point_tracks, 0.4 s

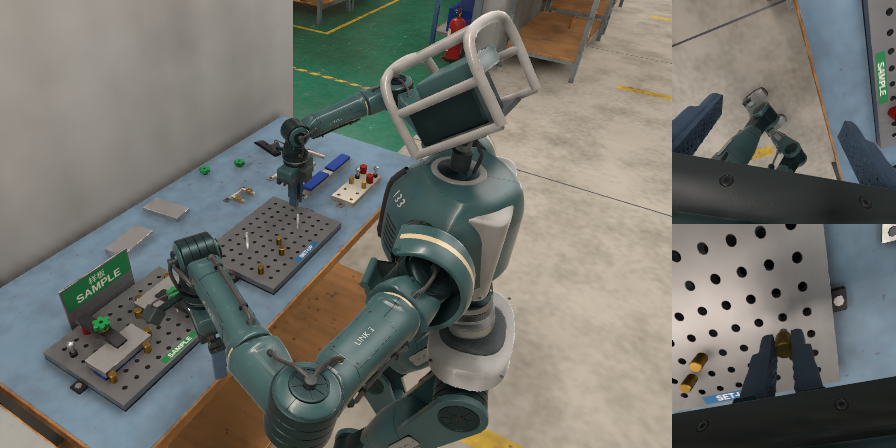R -113 -68 1510, -4 80 60, 51 -50 70, 15. L -222 215 945, -4 80 60, -46 -55 70, 110. Base. Camera 941, 5 -80 -60
0: (294.3, 161.6, 1.438)
1: (291.2, 201.6, 1.498)
2: (298.2, 195.8, 1.522)
10: (201.5, 296.0, 0.873)
11: (198.2, 320.4, 0.990)
12: (220.2, 372.8, 0.899)
base: (0.000, 0.000, 0.000)

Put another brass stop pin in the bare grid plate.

0: (268.3, 176.5, 1.402)
1: (267.6, 215.6, 1.467)
2: (271.9, 212.1, 1.481)
10: (201.4, 296.3, 0.873)
11: (198.3, 320.5, 0.990)
12: (220.2, 373.0, 0.899)
